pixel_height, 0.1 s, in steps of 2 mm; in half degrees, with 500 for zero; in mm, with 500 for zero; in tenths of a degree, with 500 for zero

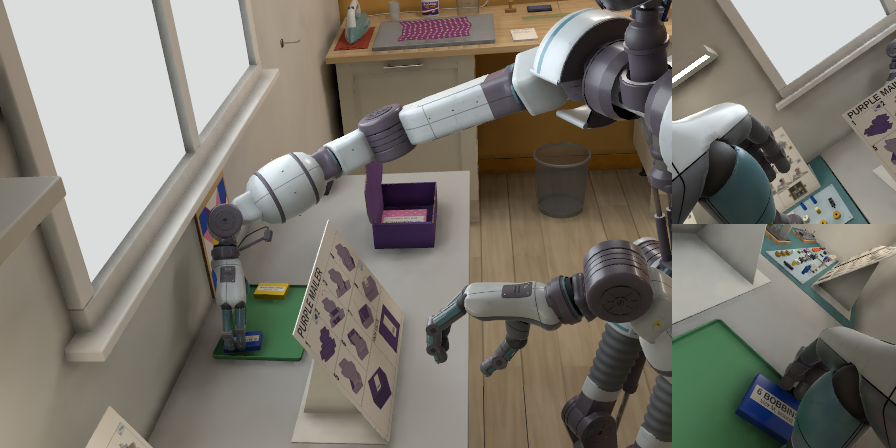R -349 1086 1506, -5 100 -3, 1 -3 -100, 73, tips 21 11 153, 30 105 154, 6 105 154. L 106 753 932, -41 91 10, 88 42 -21, 50, tips 21 -23 153, 30 -93 154, 6 -93 154. Base. Camera 1941, -6 48 87, 99 11 0

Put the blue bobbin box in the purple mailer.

R239331425500500500501t500500500i501500500m500500500 L466354594500500500501t500500501i500500500 B500500500
